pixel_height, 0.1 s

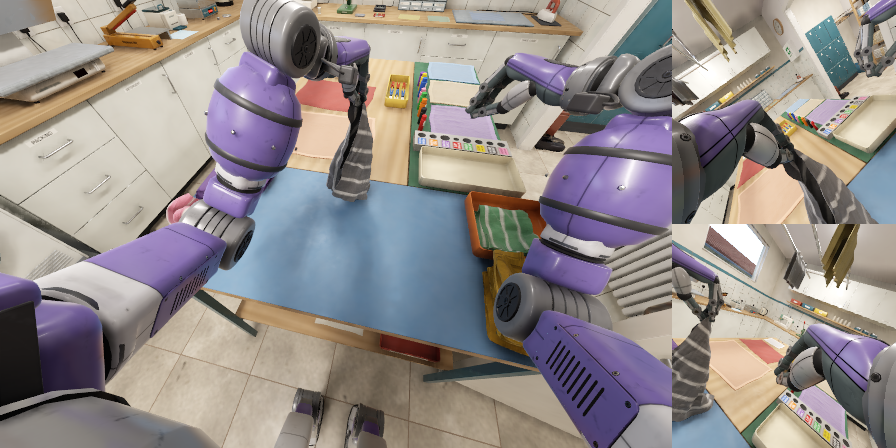R 265 210 425, -31 84 44, -18 -51 84, 0, tips 14 43 124, 22 51 125, 4 50 125, -13 51 122. L 45 209 473, 23 90 36, -48 43 -77, 0, tips 16 -40 125, 22 -54 127, 4 -51 125, -13 -47 122. Base. Camera 502, 0 80 60, 100 0 0

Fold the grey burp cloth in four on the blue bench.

R480108292500500500501t501505499i500497499m500499500r500500500 L360096293500500501500t502478490i497518493m501507496r500500500 B500500500
